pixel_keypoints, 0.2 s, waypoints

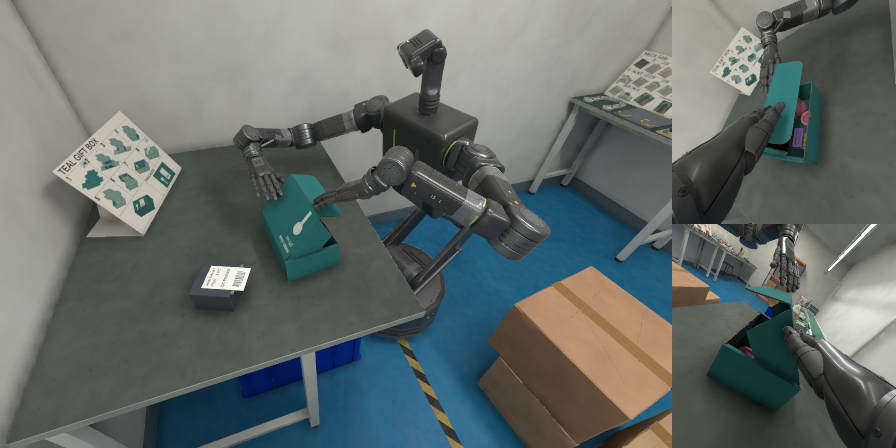R -218 -99 1066, 21 89 40, 39 30 -87, 29, tips 55 104 74, 27 143 98, 4 153 102, -17 145 98, -40 123 86. L 41 -23 858, -4 77 64, 88 33 -35, 30, tips 56 -104 74, 27 -144 97, 5 -153 102, -17 -144 97, -40 -123 85. Base. Camera 1569, 2 -73 -68

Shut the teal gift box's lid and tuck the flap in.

R425407499438453498440456506t499500500i502501499m500500500r500499501l500500500 L523412526534468525520467520t499499501i500501500 B500500500
